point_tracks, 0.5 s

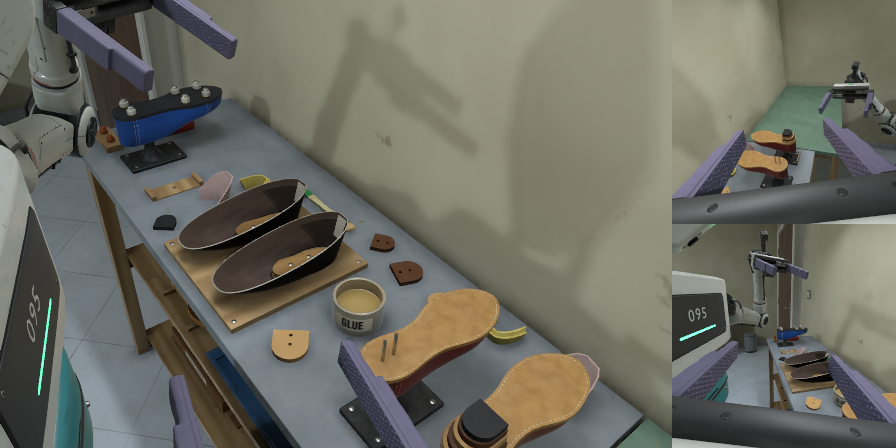R -51 121 445, -40 -52 76, 91 -10 41, 128. L -157 -173 594, 78 59 -22, -55 47 -69, 109. Camera 1522, 4 -79 -61
0: (329.5, 516.0, 0.354)
1: (172.9, 398.7, 0.415)
2: (353.9, 358.3, 0.475)
10: (105.9, 0.2, 0.620)
11: (136.2, 75.3, 0.549)
12: (227.2, 42.2, 0.639)

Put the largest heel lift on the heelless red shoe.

0: (329.7, 516.2, 0.354)
1: (173.0, 398.9, 0.415)
2: (354.0, 358.4, 0.475)
10: (193.9, 58.9, 0.676)
11: (250.2, 137.9, 0.637)
12: (292.6, 106.3, 0.709)
